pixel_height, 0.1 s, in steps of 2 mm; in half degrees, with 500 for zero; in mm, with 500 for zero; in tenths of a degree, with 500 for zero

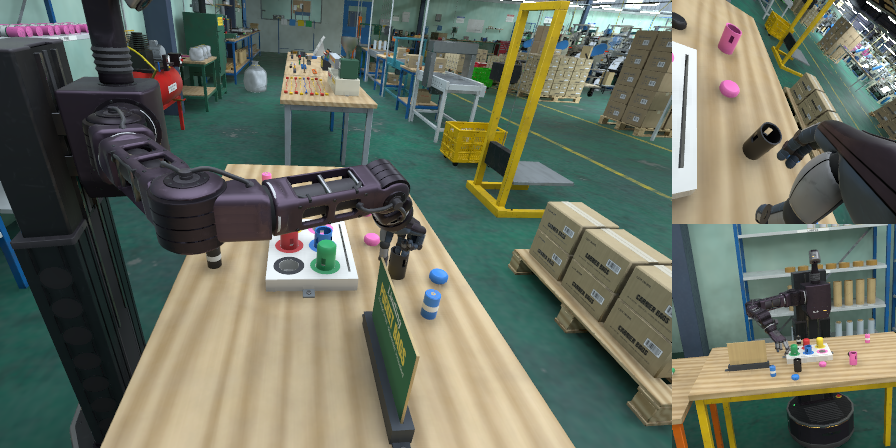R 134 384 582, -1 100 1, 65 0 76, 47, tips 13 9 104, 20 69 105, 6 69 105, -8 34 55, -18 33 50. Base. Camera 1343, 3 48 88, 100 -7 0

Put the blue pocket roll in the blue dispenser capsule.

R420269475499518500501t500500500i500500500m500501500r500500500l500500500 B500500500
